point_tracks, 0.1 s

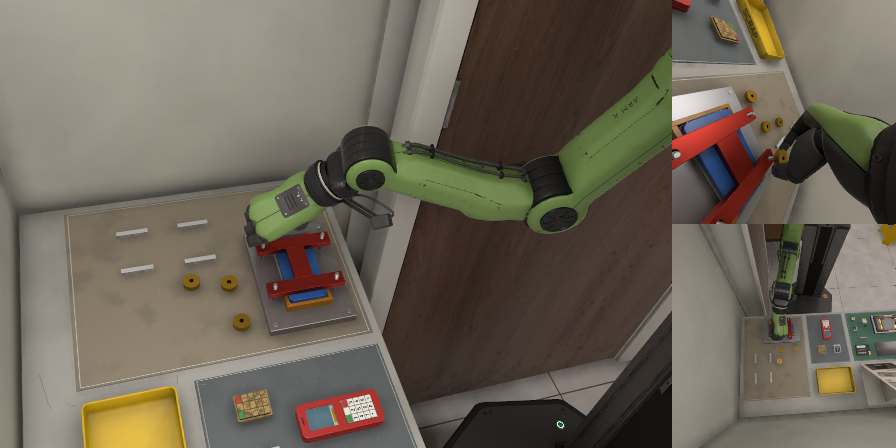R -107 18 1061, -35 27 90, -83 36 -43, 11, tips 16 27 124, 16 62 125, 7 45 65, -10 42 58. Base. Camera 1706, 11 -66 -74
0: (286.9, 212.3, 0.954)
1: (272.8, 231.2, 1.068)
2: (254.4, 238.9, 1.054)
3: (0.016, 0.027, 0.124)
4: (0.016, 0.062, 0.125)
5: (0.007, 0.045, 0.065)
6: (-0.010, 0.042, 0.058)
base: (0.000, 0.000, 0.000)

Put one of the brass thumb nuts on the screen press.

0: (286.2, 215.8, 0.958)
1: (269.0, 235.6, 1.069)
2: (257.3, 240.5, 1.061)
3: (0.016, 0.033, 0.123)
4: (0.016, 0.056, 0.124)
